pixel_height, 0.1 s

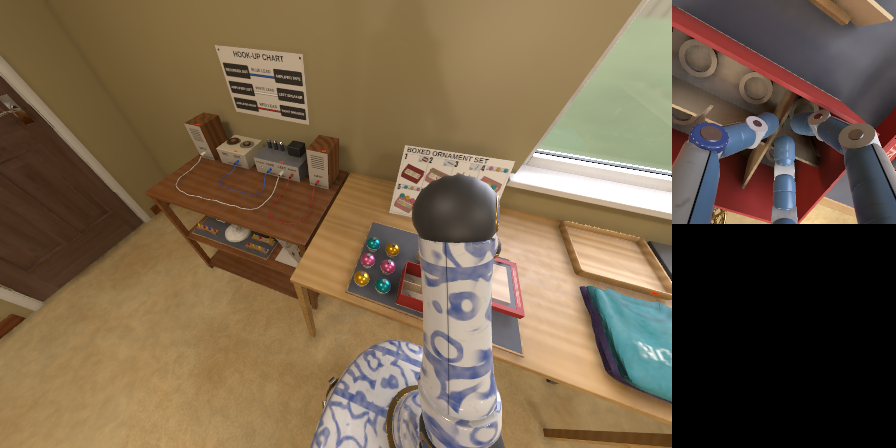R 355 682 333, 4 99 10, 94 -1 -35, 12, tips 0 -14 147, 13 8 147, -11 7 146. Base. Camera 760, 0 75 66, 100 0 0

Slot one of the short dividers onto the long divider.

R446279103500494500501t500499500i500499500m500501500 B500500500
